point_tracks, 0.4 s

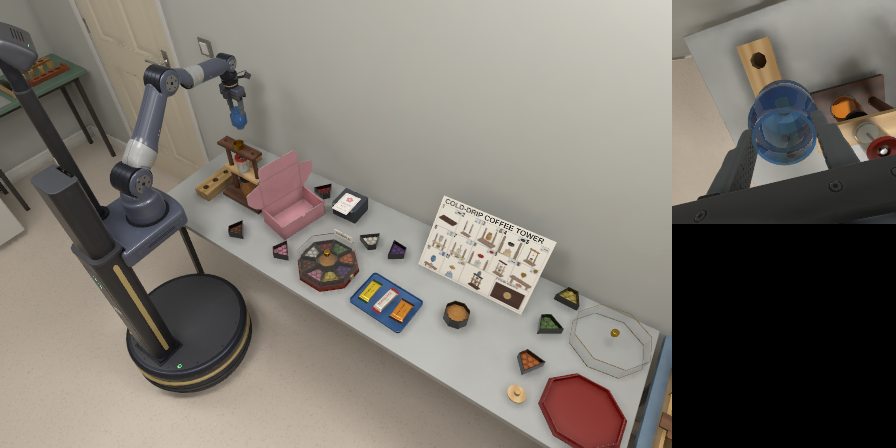R -439 -505 2032, 4 68 73, 81 41 -42, 53. Base. Camera 1476, -4 -68 -73
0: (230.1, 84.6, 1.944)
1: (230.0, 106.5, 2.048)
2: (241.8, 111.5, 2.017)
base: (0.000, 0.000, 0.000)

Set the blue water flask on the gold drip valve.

0: (227.1, 82.0, 1.850)
1: (227.6, 105.3, 1.952)
2: (238.9, 110.1, 1.923)
